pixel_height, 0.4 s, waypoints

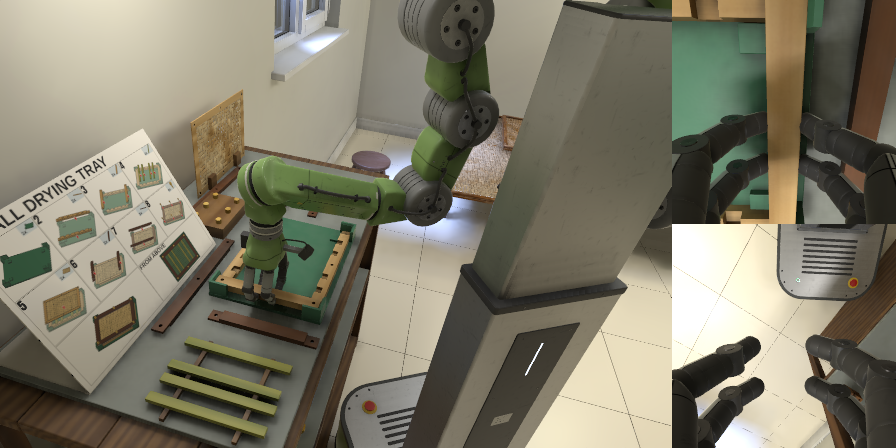R 514 539 948, 0 100 0, -94 0 -35, 33, tips 18 -25 147, 18 24 147, -18 24 147, -18 -24 147. L -80 622 653, 1 100 0, -26 0 -96, 17, tips 18 16 145, 18 -17 146, -18 -16 145, -18 17 145. Base. Camera 665, 5 56 83, 100 -10 0

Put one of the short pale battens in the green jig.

R516203126500500500499t500499499i500500500m500500500r500500500 L265294035500500500485t500481492i500530484m500528486r500473487 B500500500
